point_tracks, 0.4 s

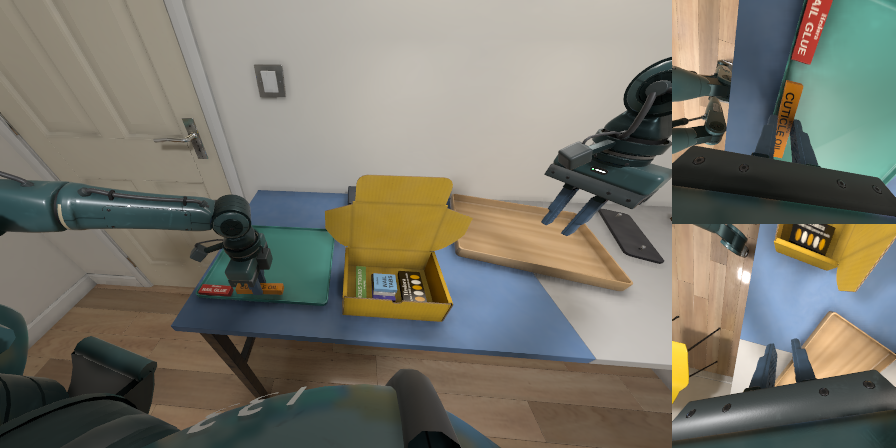R 396 -2 396, 0 76 65, -44 -58 68, 22. L -183 146 532, 1 76 64, 2 -64 76, 19. Base. Head 17 40. Camera 501, 0 -77 -64
0: (613.7, 157.1, 0.318)
1: (573.1, 228.8, 0.382)
2: (546.5, 215.3, 0.410)
10: (244.6, 249.5, 0.454)
11: (260.4, 277.4, 0.547)
12: (255.7, 291.6, 0.517)
base: (0.000, 0.000, 0.000)
head: (0.289, 0.699)

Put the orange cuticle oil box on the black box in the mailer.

0: (613.8, 157.2, 0.318)
1: (573.1, 228.9, 0.382)
2: (546.5, 215.4, 0.410)
10: (276.6, 231.4, 0.427)
11: (285.3, 265.1, 0.517)
12: (286.4, 277.5, 0.491)
head: (0.290, 0.698)
